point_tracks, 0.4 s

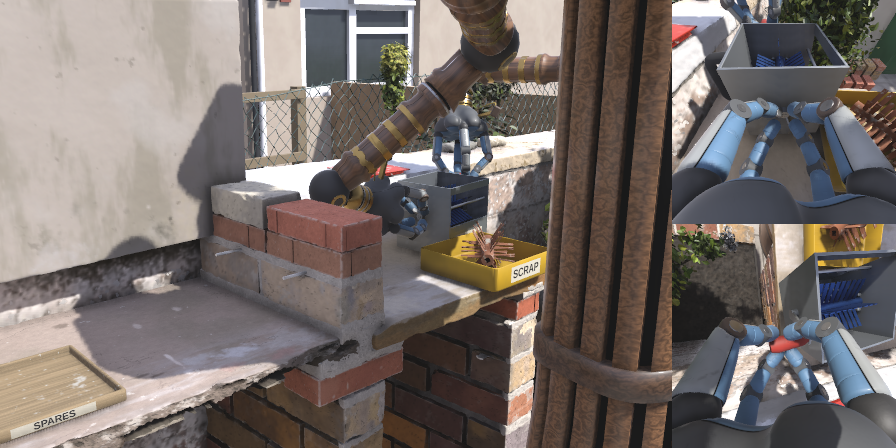R 315 -119 1793, -2 98 -19, -100 -1 7, 22, tips 0 -23 176, 19 -7 173, -3 18 173, -19 5 173. L 180 -18 1618, 68 17 71, 65 -57 -49, 21, tips 0 21 178, 21 -4 179, 1 -20 179, -22 3 179. Base. Camera 488, -1 -97 -25
0: (460.0, 129.7, 1.817)
1: (469.1, 175.5, 1.792)
2: (452.2, 175.4, 1.795)
3: (0.000, -0.023, 0.176)
4: (0.019, -0.007, 0.173)
5: (-0.003, 0.018, 0.173)
6: (-0.019, 0.005, 0.173)
10: (380.6, 204.8, 1.533)
11: (421.1, 209.6, 1.608)
12: (408.1, 220.1, 1.629)
13: (0.000, 0.021, 0.178)
14: (0.021, -0.004, 0.179)
15: (0.001, -0.020, 0.179)
16: (-0.022, 0.003, 0.179)
base: (0.000, 0.000, 0.000)

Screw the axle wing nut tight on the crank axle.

0: (464.7, 130.1, 1.808)
1: (468.0, 176.8, 1.790)
2: (456.8, 176.1, 1.792)
3: (-0.001, -0.019, 0.173)
4: (0.013, -0.002, 0.170)
5: (0.000, 0.013, 0.171)
6: (-0.013, 0.002, 0.170)
10: (380.6, 205.2, 1.534)
11: (421.5, 209.5, 1.608)
12: (407.3, 220.7, 1.631)
13: (0.000, 0.023, 0.179)
14: (0.016, 0.021, 0.173)
15: (0.000, -0.021, 0.179)
16: (-0.019, -0.023, 0.175)
